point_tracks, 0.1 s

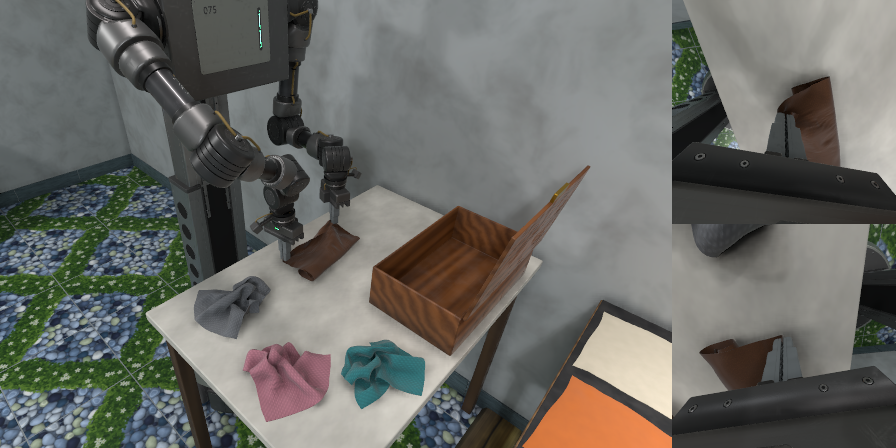R -148 92 1258, -1 84 55, -79 -35 51, 2. L -6 -16 1354, -3 82 57, 45 52 -73, 1. Base. Camera 822, 4 -82 -57
0: (282.1, 219.9, 1.192)
1: (287.1, 255.8, 1.252)
2: (281.6, 252.9, 1.263)
10: (334.2, 184.6, 1.285)
11: (334.5, 219.6, 1.346)
12: (331.5, 216.1, 1.361)
base: (0.000, 0.000, 0.000)

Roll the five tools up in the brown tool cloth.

0: (282.1, 219.9, 1.192)
1: (286.8, 255.7, 1.252)
2: (281.8, 253.1, 1.263)
10: (333.4, 185.0, 1.297)
11: (334.0, 219.5, 1.359)
12: (330.4, 216.5, 1.372)
base: (0.000, 0.000, 0.001)
